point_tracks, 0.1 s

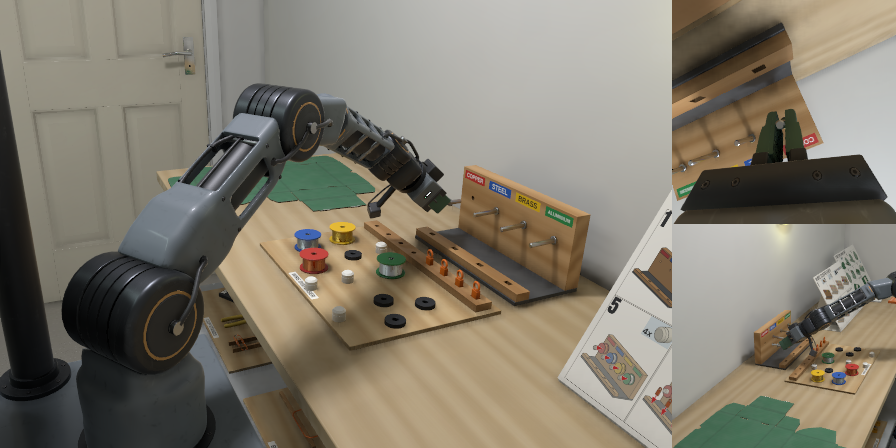R 207 -46 1261, 62 42 66, -39 -58 72, 8. Base. Camera 1314, 2 -93 -37
0: (405.0, 172.1, 1.181)
1: (440.7, 204.0, 1.251)
2: (433.8, 196.4, 1.271)
base: (0.000, 0.000, 0.000)

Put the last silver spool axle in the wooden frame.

0: (409.1, 172.0, 1.185)
1: (443.5, 202.4, 1.258)
2: (438.5, 197.0, 1.272)
